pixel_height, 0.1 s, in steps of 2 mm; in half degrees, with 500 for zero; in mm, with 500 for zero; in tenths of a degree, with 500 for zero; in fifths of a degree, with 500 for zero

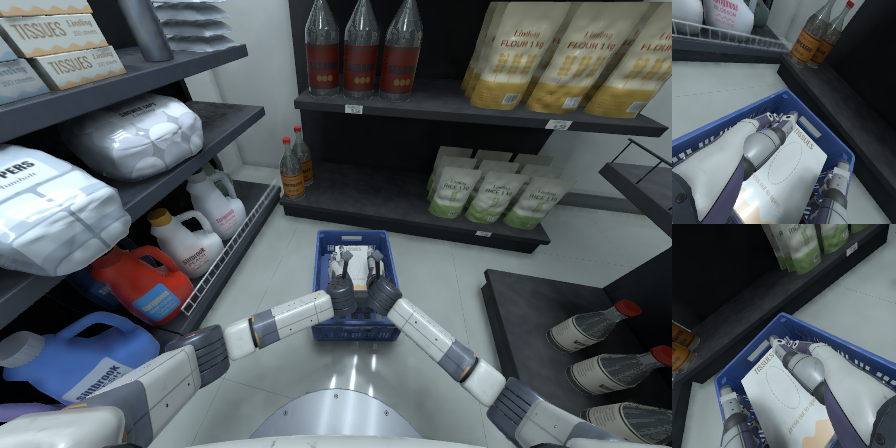R 74 653 454, -64 51 58, 76 30 58, 30, tips 69 87 87, 32 128 112, 6 138 116, -20 129 112, -45 109 97. L 63 655 454, 65 51 57, 75 -29 -59, 30, tips 68 -88 86, 32 -128 110, 6 -138 116, -21 -130 111, -45 -109 97. Base. Head 0 45. Camera 874, 0 71 71, 100 0 0

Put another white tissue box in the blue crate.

R353269095500500504499t500501499i501503497m500500500r500499500l503487507 L355269095500500496499t499499500i500499499m500501501r501501501l504514507 E500500
